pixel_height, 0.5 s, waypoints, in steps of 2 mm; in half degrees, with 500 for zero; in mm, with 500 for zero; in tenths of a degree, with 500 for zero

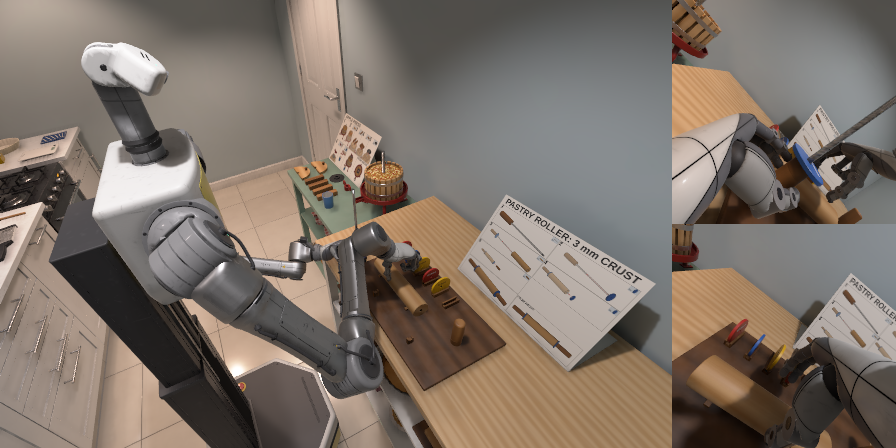R 123 805 726, 0 100 0, 91 0 42, 69, tips 12 9 134, 26 93 135, 7 94 135, -11 44 71. L -8 825 816, 68 0 -73, -73 2 -68, 35, tips 14 -25 134, 25 -76 135, 7 -76 136, -11 -77 132. Base. Camera 1752, -6 63 78, 99 10 0

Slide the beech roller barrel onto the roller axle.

R398282447500500500501t500500500i500500500m500500500r500500500 L357258464500500500499t500500500i500500500m500500500r500500500 B500500500
